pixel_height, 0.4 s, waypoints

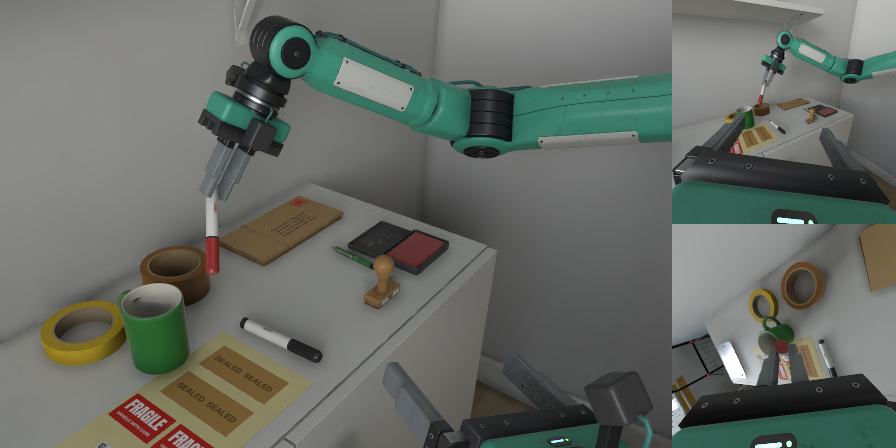R -159 379 764, -45 86 -26, 65 51 56, 15. L 105 358 382, -39 7 92, 90 23 36, 110. Camera 582, 0 49 87, 100 -1 0

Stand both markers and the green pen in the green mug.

R197172240537464524485 L459375225500500500500
